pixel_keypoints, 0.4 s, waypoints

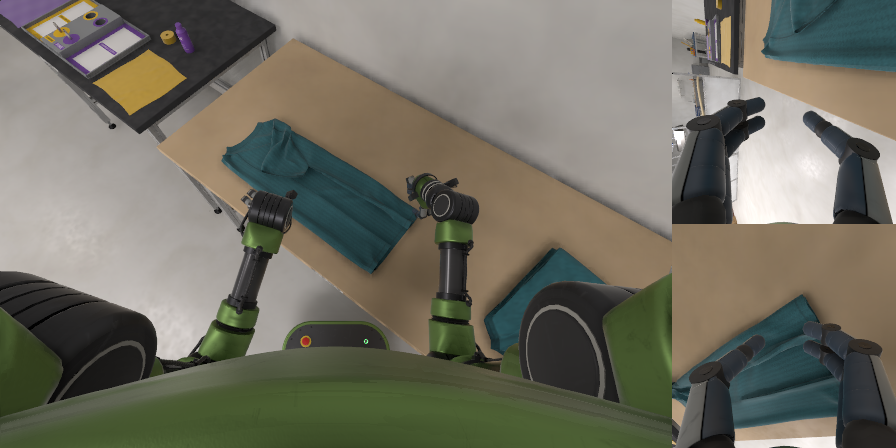R 232 -70 878, 1 12 99, 39 91 -12, 42, tips 0 -30 146, 12 29 146, -12 29 146. L -217 -50 826, -54 -31 78, 52 61 60, 42, tips 0 30 145, 12 -29 146, -12 -29 147. Base. Head 0 66. Camera 880, 0 -41 -91

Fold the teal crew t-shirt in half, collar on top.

R588448512571450511583481506t500500499i500500500m500501500 L454486517449474520444442521t500500500i500500500m500500500 B500500500
